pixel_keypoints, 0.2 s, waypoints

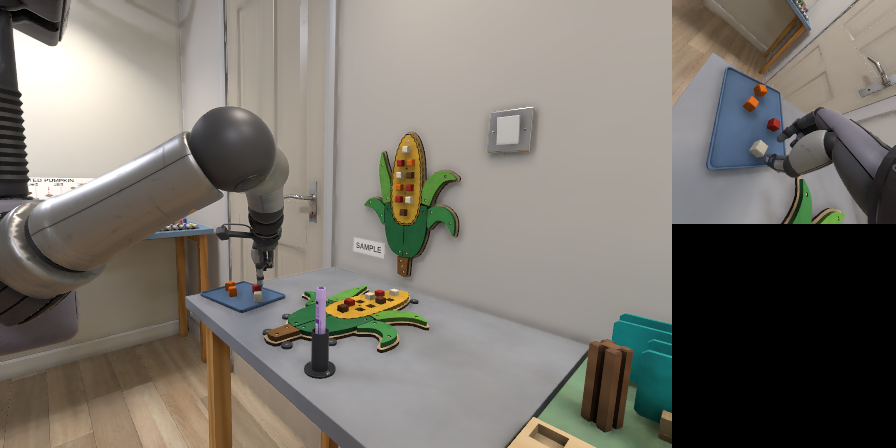R -173 126 772, -2 99 13, -23 -13 96, 11, tips 13 22 104, 13 57 106, 5 36 62, -9 34 55. Base. Camera 286, 2 -99 -13

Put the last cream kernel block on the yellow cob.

R421508502422590498421582506t500500500i500499499m500500500r500500499
